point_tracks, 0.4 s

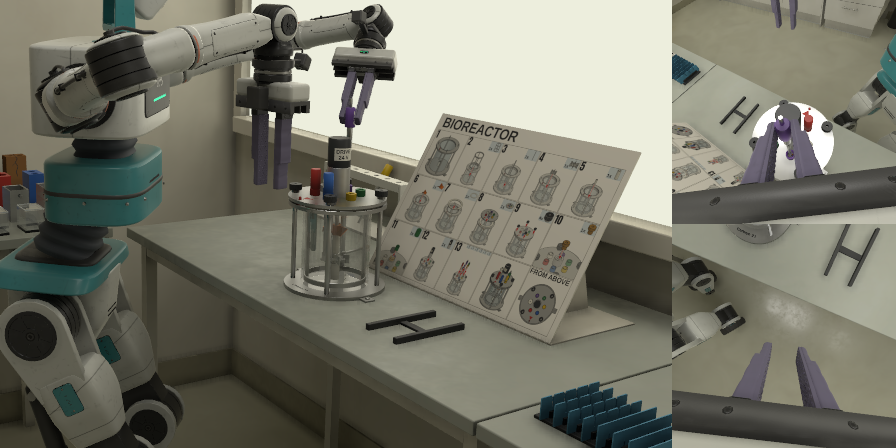R -111 -75 1642, -4 97 24, 75 19 -64, 36. L 30 -218 1972, -22 84 -49, -96 -10 25, 20. Base. Camera 607, 4 -97 -24
0: (271.1, 107.5, 1.613)
1: (257.8, 175.9, 1.660)
2: (281.2, 181.1, 1.624)
10: (361.7, 70.3, 2.032)
11: (340.3, 114.8, 1.977)
12: (359.2, 116.3, 1.967)
base: (0.000, 0.000, 0.000)

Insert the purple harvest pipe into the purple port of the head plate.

0: (271.0, 107.6, 1.614)
1: (257.7, 176.1, 1.660)
2: (281.1, 181.3, 1.624)
10: (361.2, 82.7, 2.038)
11: (344.5, 127.8, 1.981)
12: (354.0, 128.6, 1.976)
